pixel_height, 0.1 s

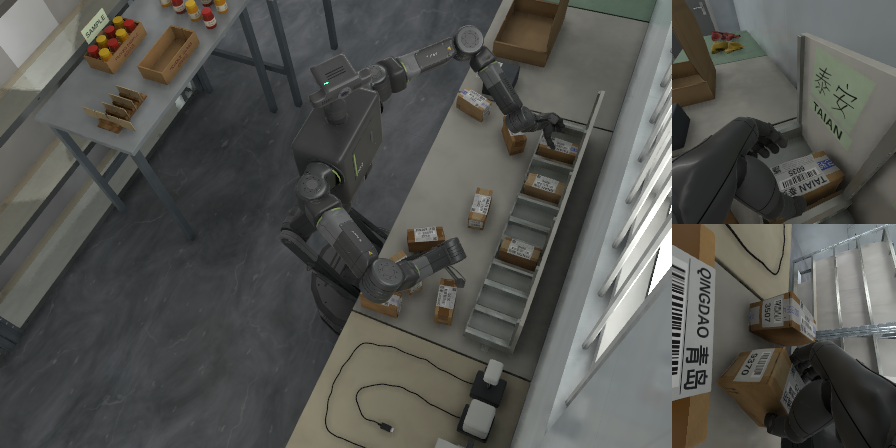R 7 1824 875, -28 85 45, -85 0 -52, 52, tips 15 14 124, 21 81 125, 4 81 125, -13 81 122, -28 90 109. L 554 1761 1331, 47 85 -25, -49 1 -87, 67, tips 15 -6 125, 21 -87 126, 4 -88 126, -13 -88 121, -27 -89 109. Base. Camera 1888, -11 86 51, 99 12 0

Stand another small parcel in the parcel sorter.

R406268089500501500485t500512498i500493499m500495500r500498499l500501500 L544127143509503510501t500500500i500500500m500500500r501499500l500499500 B500500500
